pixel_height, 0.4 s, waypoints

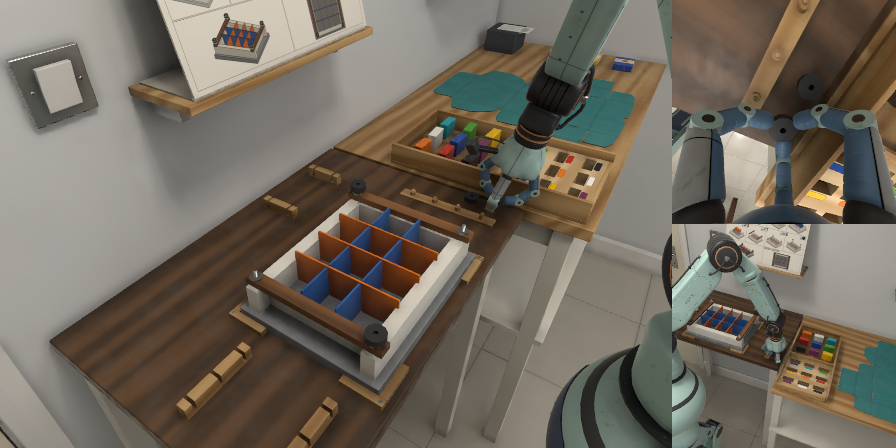R 306 530 751, -17 98 13, 56 -1 83, 24, tips 0 -21 131, 17 10 131, -17 10 132. Base. Camera 554, -1 61 79, 100 2 0

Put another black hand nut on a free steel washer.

R483203068500488500485t500504498i494497497m506497496 B500500500
